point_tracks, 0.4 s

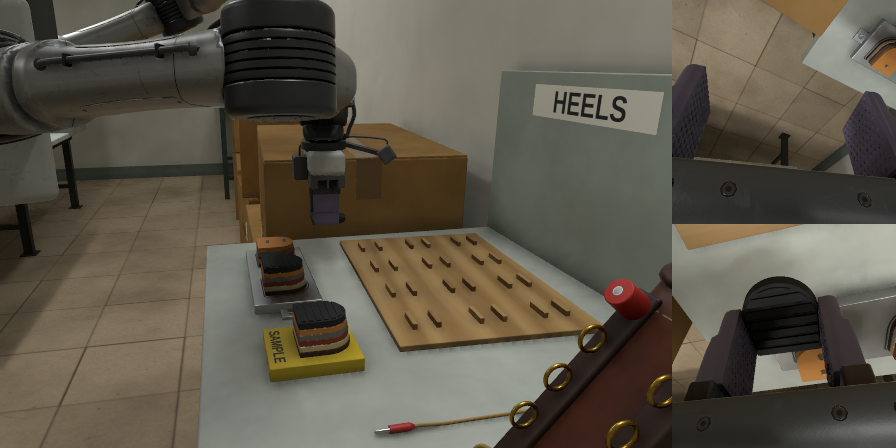R -19 -19 835, 0 95 30, 16 29 -94, 45. L -143 -288 957, 0 96 29, 51 26 -82, 94. Base. Camera 1091, 0 -96 -30
0: (322.3, 136.5, 0.799)
1: (320.2, 206.0, 0.865)
2: (325.8, 216.9, 0.804)
10: (254.9, -3.5, 0.921)
11: (270.1, 67.2, 0.910)
12: (246.4, 66.7, 1.004)
base: (0.000, 0.000, 0.000)

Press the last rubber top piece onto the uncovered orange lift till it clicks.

0: (271.4, 146.1, 0.769)
1: (272.3, 218.4, 0.830)
2: (275.8, 228.5, 0.779)
10: (255.0, -3.6, 0.921)
11: (270.2, 67.1, 0.910)
12: (246.4, 66.6, 1.004)
